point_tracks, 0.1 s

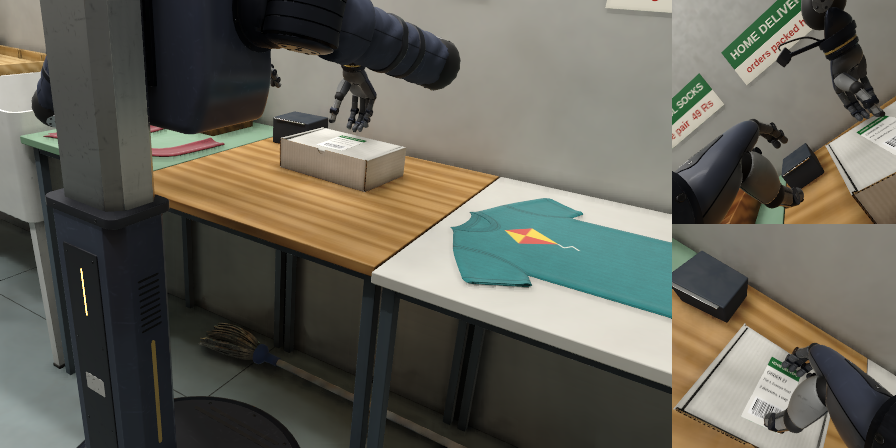R 16 -252 1430, -34 93 17, 54 5 84, 72, tips 15 4 124, 21 90 125, 4 92 126, -13 90 121, -27 88 110. L -173 -315 1431, 34 53 78, -50 80 -33, 70, tips 15 -5 125, 24 -89 125, 7 -89 125, -10 -40 66, -22 -39 60. Base. Camera 445, 6 -92 -39
0: (358.5, 72.6, 1.410)
1: (331.3, 116.4, 1.391)
2: (351.5, 123.8, 1.469)
3: (0.015, 0.004, 0.124)
4: (0.021, 0.090, 0.125)
5: (0.004, 0.092, 0.126)
6: (-0.013, 0.090, 0.121)
7: (-0.027, 0.088, 0.110)
10: (241.4, 57.5, 1.338)
11: (254.5, 107.7, 1.416)
12: (274.1, 80.9, 1.445)
13: (0.015, -0.005, 0.125)
14: (0.024, -0.089, 0.125)
15: (0.007, -0.089, 0.125)
16: (-0.010, -0.040, 0.066)
17: (-0.022, -0.039, 0.060)
base: (0.000, 0.000, 0.000)

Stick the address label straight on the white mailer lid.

0: (363.9, 65.9, 1.376)
1: (337.8, 112.1, 1.361)
2: (358.2, 118.3, 1.436)
4: (0.020, 0.089, 0.125)
5: (0.004, 0.090, 0.125)
7: (-0.028, 0.091, 0.108)
10: (241.3, 57.4, 1.337)
11: (254.4, 107.6, 1.415)
12: (274.0, 80.7, 1.445)
16: (-0.010, -0.040, 0.065)
17: (-0.021, -0.039, 0.060)
base: (0.000, 0.000, -0.001)
